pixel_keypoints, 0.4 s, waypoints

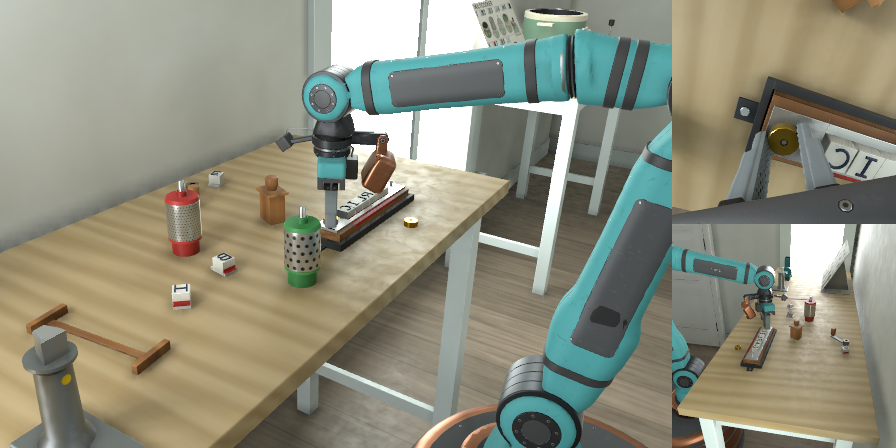R -9 -13 1146, -2 91 42, 1 -42 91, 25. Camera 518, 2 -91 -42

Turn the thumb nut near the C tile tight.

R495393500506494504482481496
